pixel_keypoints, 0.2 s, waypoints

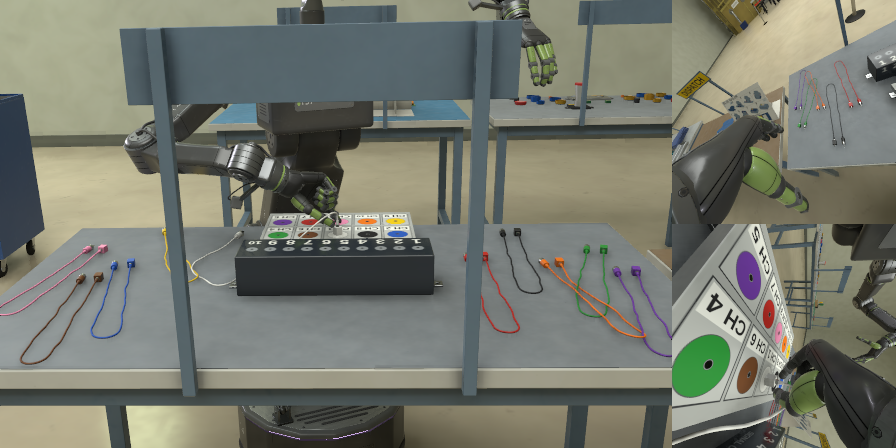R -7 -8 1479, 70 70 -12, 44 -29 85, 6, tips 13 32 123, 15 62 125, 7 44 70, -9 40 62, -21 40 55. L 437 -341 1622, 2 95 31, -36 -28 89, 96, tips 15 12 123, 21 -106 124, 4 -106 125, -13 -107 122, -28 -104 102. Base. Camera 530, -2 -95 -31

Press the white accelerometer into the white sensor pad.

R447420503482481501489474504t500497500i499505500m500500502r500500502l501499502 L688202501670278500700285500 B500500500
